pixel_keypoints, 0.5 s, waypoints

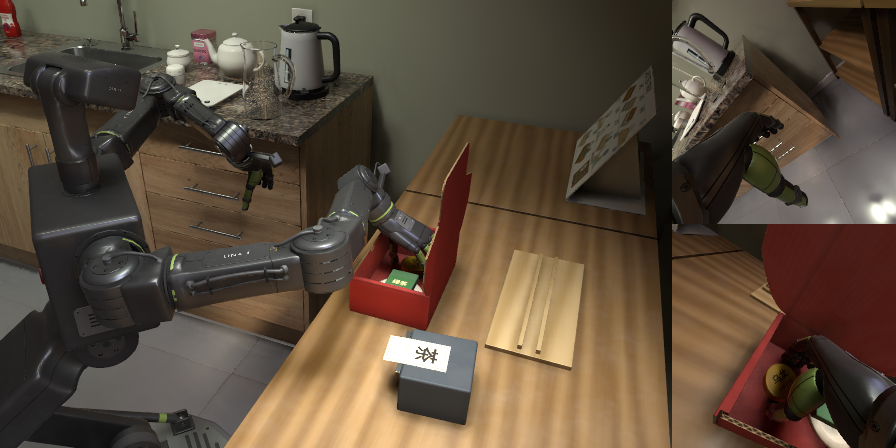R 169 81 1292, 12 78 62, 92 14 -36, 73, tips 14 3 124, 21 91 126, 4 91 126, -12 91 122, -28 93 108. L -199 -73 1527, -11 82 57, -38 49 -78, 96, tips 15 12 123, 22 -106 124, 4 -106 125, -13 -107 122, -28 -101 104. Base. Camera 755, 1 -86 -51

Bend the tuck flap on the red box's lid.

R576468487t500500500i500501500m500500500r500500500l500500500 L428364464419445476445413465t500493501i500507501m500508500r500507500l500502501 B500500500
